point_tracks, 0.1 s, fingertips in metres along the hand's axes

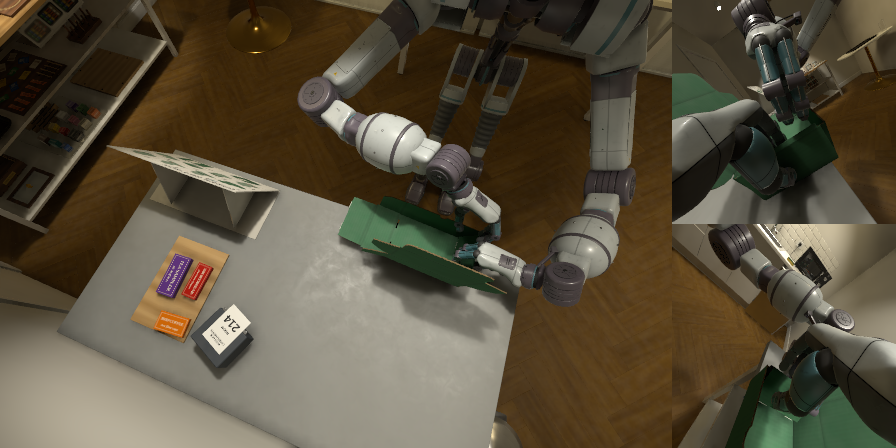R 390 20 979, 2 61 80, 89 35 -29, 40, tips 21 28 153, 30 88 154, 6 89 154. L 384 105 1009, -37 16 92, 83 51 24, 26, tips 22 -28 152, 29 -74 155, 5 -74 155. Base. Camera 1893, -5 -38 -93
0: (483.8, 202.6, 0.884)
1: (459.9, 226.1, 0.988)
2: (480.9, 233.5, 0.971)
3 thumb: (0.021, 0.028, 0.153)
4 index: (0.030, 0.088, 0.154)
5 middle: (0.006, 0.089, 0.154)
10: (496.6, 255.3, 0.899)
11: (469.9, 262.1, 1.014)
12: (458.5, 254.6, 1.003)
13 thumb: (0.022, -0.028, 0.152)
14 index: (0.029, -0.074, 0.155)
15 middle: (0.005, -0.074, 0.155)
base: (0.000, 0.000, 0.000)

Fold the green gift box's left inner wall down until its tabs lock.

0: (483.6, 203.1, 0.884)
1: (459.7, 226.5, 0.989)
2: (480.8, 233.9, 0.971)
3 thumb: (0.021, 0.027, 0.153)
5 middle: (0.006, 0.088, 0.155)
10: (495.2, 256.0, 0.903)
11: (467.2, 261.6, 1.017)
12: (459.5, 256.5, 1.010)
13 thumb: (0.020, -0.051, 0.147)
14 index: (0.029, -0.052, 0.146)
15 middle: (0.006, -0.063, 0.150)
